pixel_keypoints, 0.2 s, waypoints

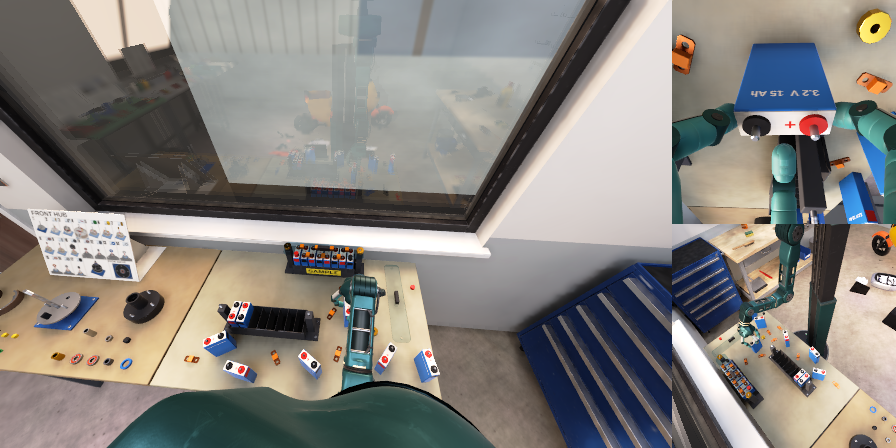R 24 286 788, -34 67 66, -43 51 -74, 48, tips 0 -45 152, 40 23 152, -5 3 141. Base. Head 34 46. Camera 1731, 0 -70 -72

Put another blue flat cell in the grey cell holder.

R513583465503600462496618474t500533489i460477482m500500500 B500500500
